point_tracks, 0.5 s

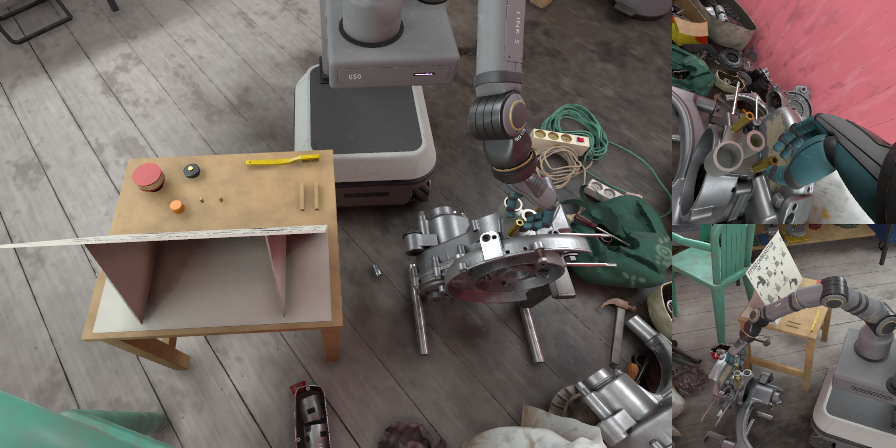R 330 -12 683, 3 53 85, 81 49 -33, 19, tips 13 23 104, 20 55 105, 6 55 105. Base. Camera 1099, -1 -48 -88
0: (550.6, 173.3, 0.581)
1: (509.9, 211.2, 0.689)
2: (530.9, 221.6, 0.677)
3: (0.013, 0.023, 0.104)
4: (0.020, 0.055, 0.105)
5: (0.006, 0.055, 0.105)
base: (0.000, 0.000, 0.000)

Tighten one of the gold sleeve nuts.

0: (547.8, 165.6, 0.572)
1: (507.0, 205.2, 0.681)
2: (528.2, 215.6, 0.668)
3: (0.012, 0.024, 0.104)
